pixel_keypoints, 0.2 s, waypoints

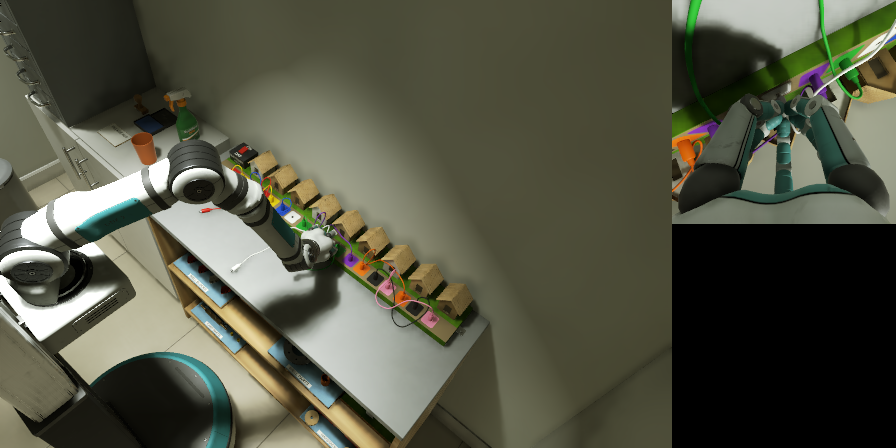R -33 49 1448, 26 -15 95, 25 -94 -22, 10, tips 0 -11 145, 11 -3 144, 9 11 145, -9 11 146, -10 -2 144. Base. Camera 1203, 6 -64 -77

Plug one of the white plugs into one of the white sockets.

R477533502487527501489519503t500501499i498501499m497496498r503496498l501500499 B500500500
